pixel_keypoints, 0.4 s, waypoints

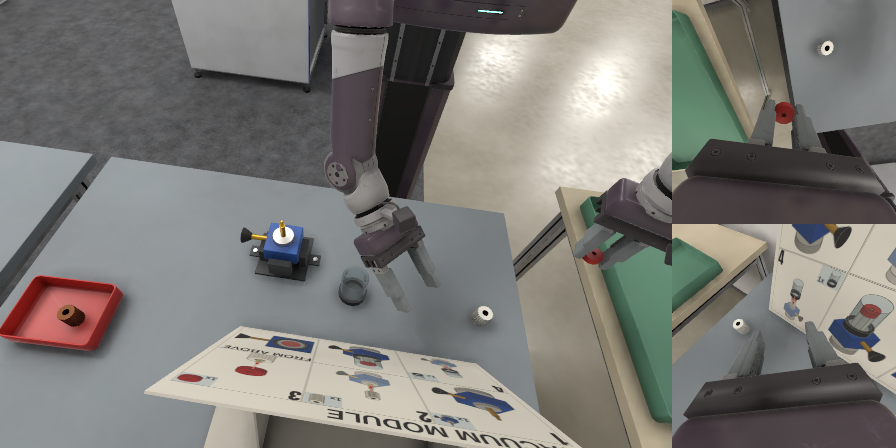R 129 108 555, 48 87 14, -78 49 -40, 58. L 393 44 527, -7 57 82, -87 -44 24, 26. Base. Camera 1449, 6 -57 -82

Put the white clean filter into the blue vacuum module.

R590516545639572563617624551 L821469500749538494763546506 B500500500
